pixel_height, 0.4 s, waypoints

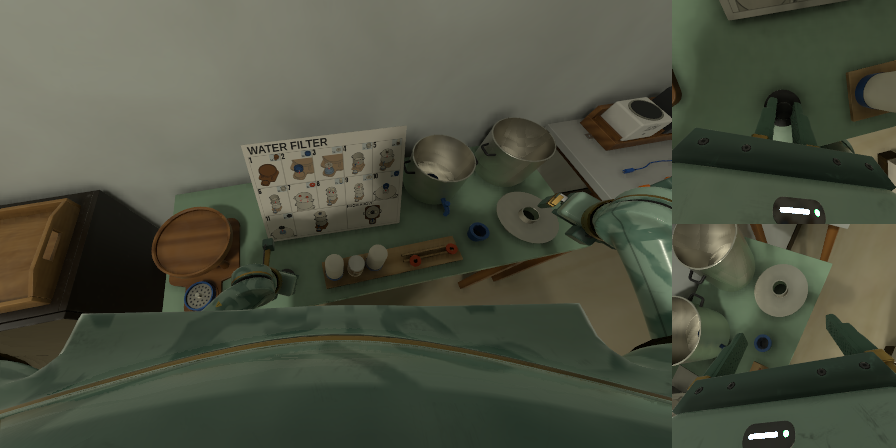R 505 459 241, 42 80 43, 72 -1 -69, 110. L -143 672 175, 9 94 34, 97 0 -24, 21. Base. Head -1 63. Camera 707, 0 89 45, 100 0 0

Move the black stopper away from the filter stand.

R571219248 L284276029500499501479 B500501500
